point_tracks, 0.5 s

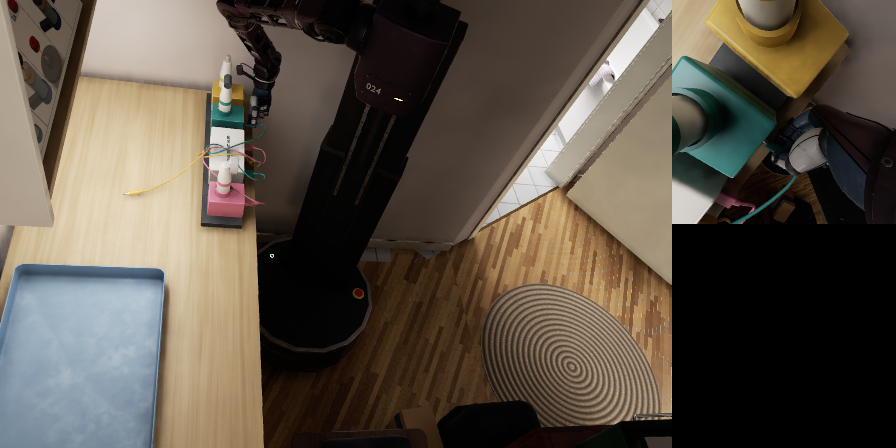R -255 -311 1773, -13 99 -4, -22 1 97, 6, tips 13 31 103, 20 50 105, 5 50 104, -9 36 47, -18 35 42. Base. Camera 1290, 24 -59 -77
0: (257.3, 83.9, 1.777)
1: (252.5, 121.3, 1.760)
2: (251.8, 122.9, 1.785)
3: (0.013, 0.031, 0.103)
4: (0.020, 0.050, 0.105)
5: (0.005, 0.050, 0.104)
6: (-0.009, 0.036, 0.047)
7: (-0.018, 0.035, 0.042)
base: (0.000, 0.000, 0.000)

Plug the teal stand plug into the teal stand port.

0: (255.9, 83.5, 1.775)
1: (251.0, 121.1, 1.761)
2: (250.5, 122.3, 1.780)
3: (0.014, 0.047, 0.097)
4: (0.018, 0.041, 0.101)
5: (0.005, 0.042, 0.101)
6: (-0.009, 0.037, 0.047)
